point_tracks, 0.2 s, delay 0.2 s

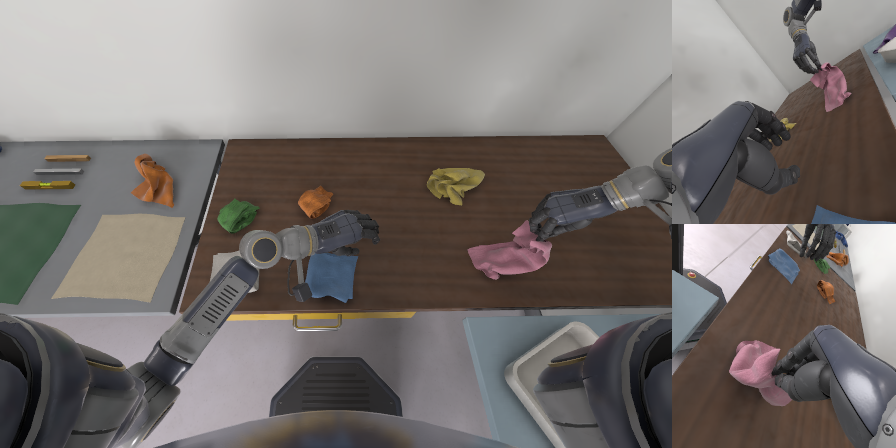R 474 27 629, 0 54 84, -100 -7 4, 0, tips 13 44 124, 22 51 126, 2 50 125, -12 47 122, -27 49 109. L 64 47 621, 52 27 81, -77 57 30, 36, tips 15 -22 124, 21 -72 125, 4 -72 125, -12 -73 122, -28 -74 109. Base. Head 0 57. Camera 1471, 0 -54 -84
0: (581.5, 202.9, 0.528)
1: (546.3, 234.9, 0.629)
2: (537.3, 234.3, 0.629)
3: (0.013, 0.044, 0.124)
4: (0.022, 0.051, 0.126)
5: (0.002, 0.050, 0.125)
6: (-0.012, 0.047, 0.122)
7: (-0.027, 0.049, 0.109)
10: (335.5, 230.8, 0.524)
11: (353.4, 250.5, 0.630)
12: (373.0, 237.1, 0.613)
13: (0.015, -0.022, 0.124)
14: (0.021, -0.072, 0.125)
15: (0.004, -0.072, 0.125)
16: (-0.012, -0.073, 0.122)
17: (-0.028, -0.074, 0.109)
base: (0.000, 0.000, 0.000)
head: (-0.001, 1.001)

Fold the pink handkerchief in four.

0: (584.6, 207.6, 0.539)
1: (549.6, 238.0, 0.639)
2: (540.8, 237.5, 0.640)
3: (0.021, 0.080, 0.101)
4: (0.019, 0.026, 0.113)
5: (0.005, 0.039, 0.119)
7: (-0.027, 0.048, 0.109)
10: (335.4, 231.0, 0.524)
11: (353.3, 250.6, 0.630)
12: (372.8, 237.3, 0.613)
17: (-0.028, -0.075, 0.109)
